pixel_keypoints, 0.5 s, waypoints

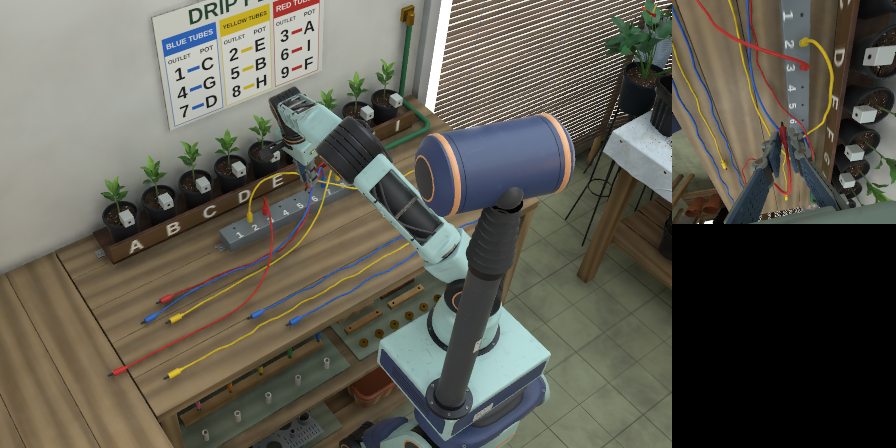R -69 -116 1893, 12 49 86, -72 -56 42, 12. Base. Camera 1486, 4 -68 -73

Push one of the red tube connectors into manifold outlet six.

R453402535475424538469418535 B500500500
